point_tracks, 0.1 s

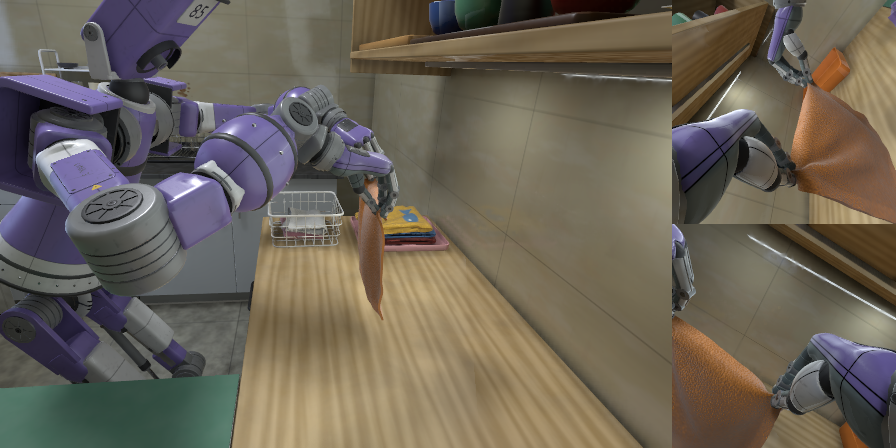R 79 -33 713, 29 82 50, 94 -34 1, 0, tips 18 40 125, 22 52 126, 8 53 126, -13 47 121. L 79 -116 901, 48 83 30, -45 -7 89, 0, tips 15 -38 126, 22 -53 127, 7 -51 126, -13 -47 122. Base. Camera 528, 4 -92 -38
0: (361.8, 145.2, 0.654)
1: (373.1, 207.1, 0.713)
2: (383.3, 203.4, 0.714)
3: (0.018, 0.040, 0.125)
4: (0.022, 0.052, 0.126)
5: (0.008, 0.053, 0.126)
6: (-0.013, 0.047, 0.121)
10: (344.8, 126.4, 0.864)
11: (366.8, 173.2, 0.910)
12: (371.3, 172.8, 0.892)
13: (0.015, -0.038, 0.126)
14: (0.022, -0.053, 0.127)
15: (0.007, -0.051, 0.126)
16: (-0.013, -0.047, 0.122)
base: (0.000, 0.000, 0.000)

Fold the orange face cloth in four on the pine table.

0: (361.9, 145.0, 0.653)
1: (373.2, 206.9, 0.713)
2: (383.4, 203.3, 0.713)
3: (0.021, 0.083, 0.100)
4: (0.018, 0.026, 0.112)
5: (0.005, 0.038, 0.118)
10: (344.7, 126.4, 0.864)
11: (366.8, 173.2, 0.910)
12: (371.3, 172.8, 0.892)
13: (0.022, -0.084, 0.099)
14: (0.018, -0.023, 0.111)
15: (0.005, -0.038, 0.118)
